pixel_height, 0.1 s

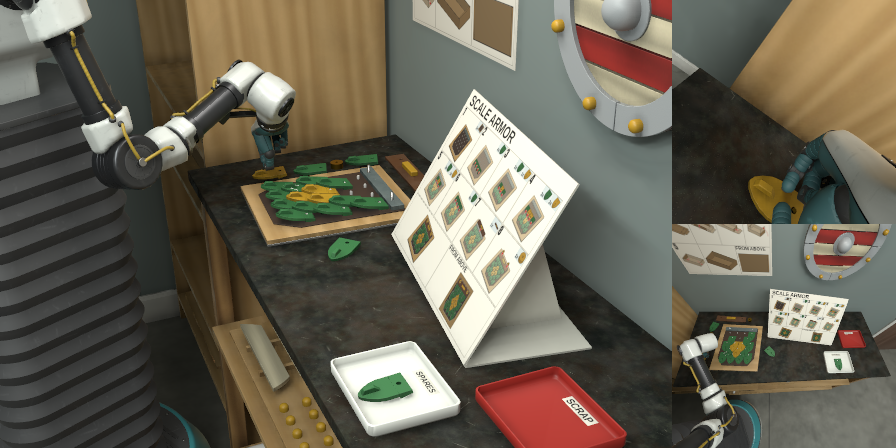R -177 723 1751, 4 100 7, -25 -6 97, 3, tips 17 34 106, 18 60 108, 6 44 74, -10 40 66, -22 39 60. Base. Camera 748, -2 44 90, 100 4 0

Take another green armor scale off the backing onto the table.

R281164041496499507501t500500500i500500500m500500500r500500500l500500500 B500500500
